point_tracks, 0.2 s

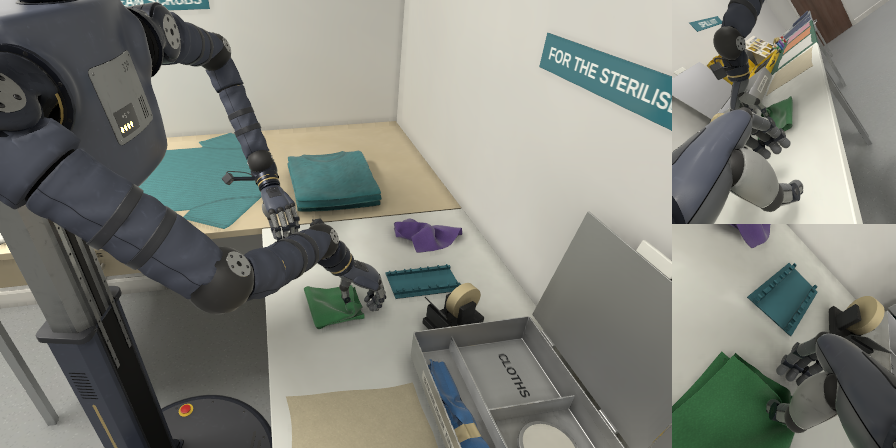R 54 181 1047, -6 84 54, 96 -10 26, 32, tips 15 23 124, 21 70 125, 4 70 125, -12 71 122, -27 73 109. L -154 35 1193, 15 95 26, -39 -19 90, 42, tips 15 -18 124, 21 -75 125, 4 -75 126, -13 -76 122, -28 -78 109. Base. Camera 1611, -1 -83 -56
0: (362.5, 259.2, 0.982)
1: (347.3, 301.4, 1.040)
2: (368.2, 298.3, 1.053)
3: (0.015, 0.023, 0.124)
4: (0.021, 0.070, 0.125)
5: (0.004, 0.070, 0.125)
6: (-0.012, 0.071, 0.122)
7: (-0.027, 0.073, 0.109)
10: (269.2, 192.5, 1.162)
11: (274.6, 233.6, 1.221)
12: (280.8, 238.5, 1.165)
13: (0.015, -0.018, 0.124)
14: (0.021, -0.075, 0.125)
15: (0.004, -0.075, 0.126)
16: (-0.013, -0.076, 0.122)
17: (-0.028, -0.078, 0.109)
base: (0.000, 0.000, 0.000)

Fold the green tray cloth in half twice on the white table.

0: (365.6, 261.9, 0.974)
1: (350.5, 304.4, 1.032)
2: (371.5, 301.1, 1.045)
15: (0.004, -0.076, 0.125)
